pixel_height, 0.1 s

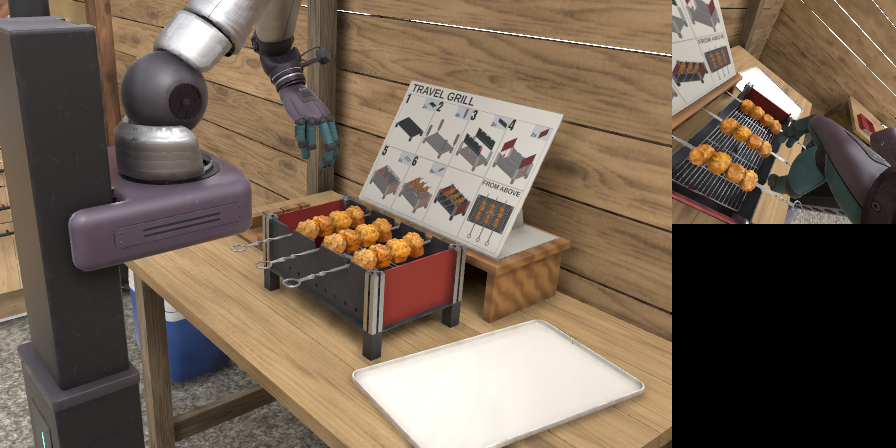R -30 379 1308, 2 100 3, 62 1 -78, 50, tips 15 14 125, 24 79 125, 7 79 125, -10 40 66, -21 39 59. Base. Camera 686, 1 37 93, 100 -2 0

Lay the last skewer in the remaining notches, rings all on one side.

R315153312500500500500t500500500i500500500m500500500r500500500l500500500 B500500500
